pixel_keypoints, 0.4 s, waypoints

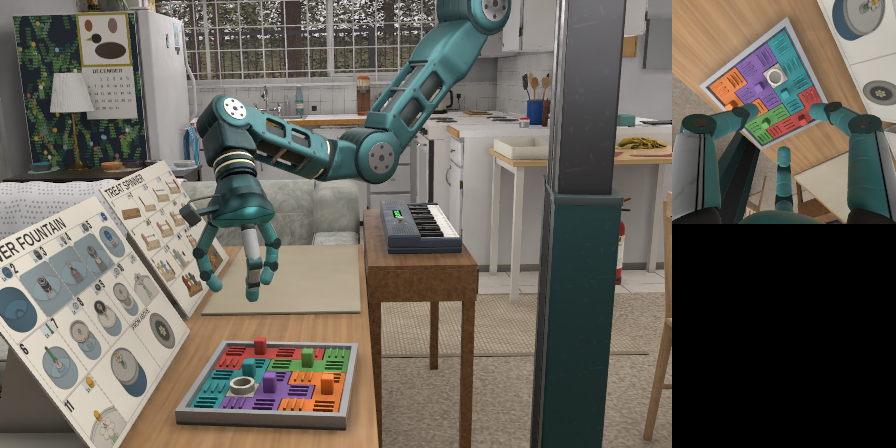R -135 87 932, 3 97 23, -38 -20 90, 68, tips 0 -42 152, 37 21 152, -37 21 152. Base. Camera 1264, -2 -97 -23

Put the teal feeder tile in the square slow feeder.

done
